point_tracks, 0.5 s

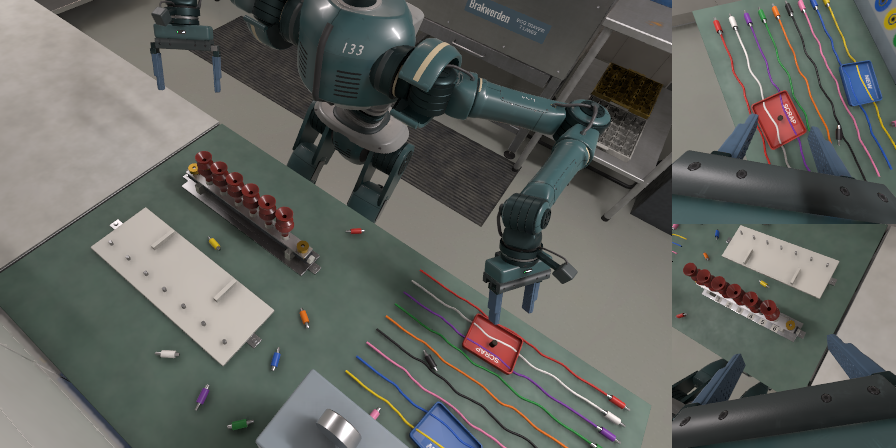R -324 -307 894, -5 91 42, -100 -1 -9, 110. L 337 167 778, 8 89 45, -94 22 -26, 67. Base. Camera 834, 9 -57 -82
0: (182.6, 24.0, 0.844)
1: (218.4, 85.7, 0.900)
2: (157.9, 83.0, 0.888)
10: (518.0, 257.0, 0.723)
11: (491.1, 316.2, 0.767)
12: (528.9, 303.8, 0.789)
base: (0.000, 0.000, 0.000)

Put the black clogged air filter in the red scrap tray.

0: (182.6, 23.9, 0.844)
1: (218.4, 85.6, 0.900)
2: (157.9, 83.0, 0.888)
10: (514.8, 227.7, 0.714)
11: (478.2, 292.3, 0.752)
12: (535.1, 274.7, 0.785)
